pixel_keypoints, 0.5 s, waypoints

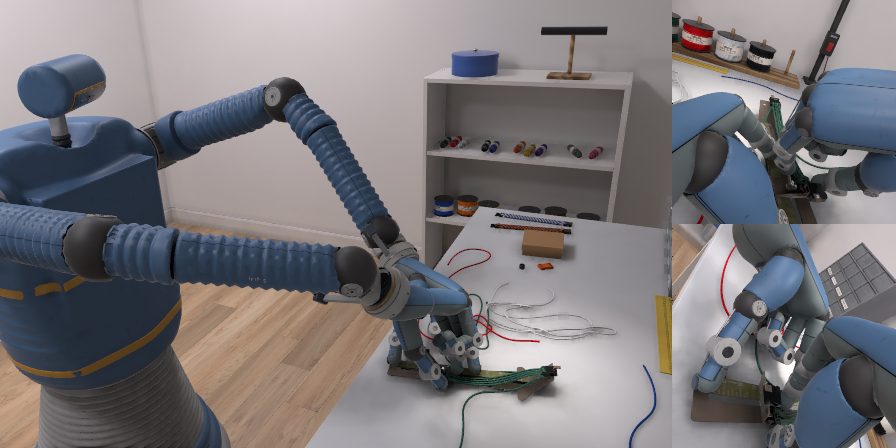R 209 275 1121, 35 91 20, 71 -40 58, 11, tips 26 49 198, 29 103 201, 11 70 120, -19 65 106. L 194 261 1172, -15 89 -44, -97 -4 24, 89, tips 28 3 199, 27 -153 202, 11 -72 102, -19 -69 91. Camera 729, -4 -92 -39

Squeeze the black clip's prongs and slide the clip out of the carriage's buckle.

R588633502606721504611712499t501507499i501491498m500500491r500500491 L601611500571693500624700501t499500500i500500500m500500500r500500500
